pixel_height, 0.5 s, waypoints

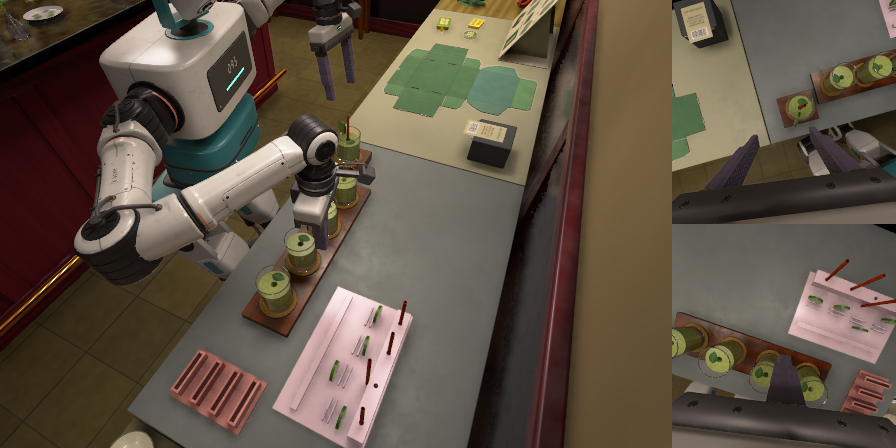R -45 604 456, 0 100 1, -25 0 -97, 0. L -1 536 937, 15 98 -10, -55 0 -84, 92. Camera 760, -2 77 64, 100 3 0

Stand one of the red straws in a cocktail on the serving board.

R406293160500437500518 L340086223
